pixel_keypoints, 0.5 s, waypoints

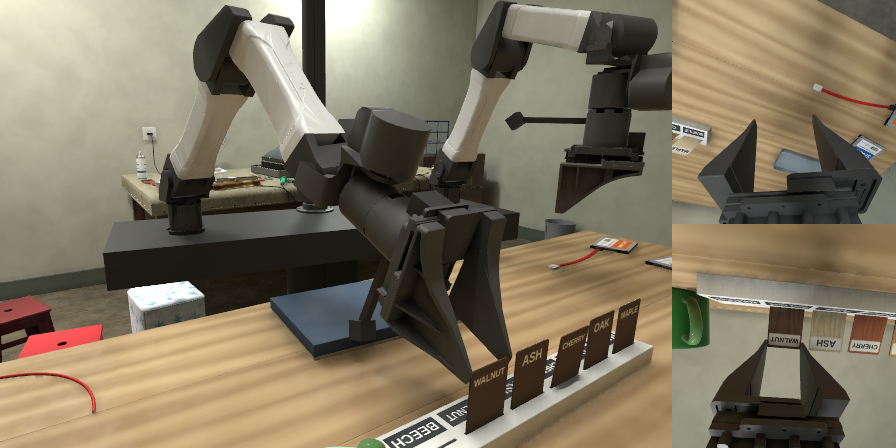R 115 108 346, 50 53 -69, 84 -12 52, 45. L 365 -35 694, -2 97 24, 53 -19 83, 75. Camera 254, 0 -98 -22

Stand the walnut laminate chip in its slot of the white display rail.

R553567502604723491671682514 L735353500726460500721474501
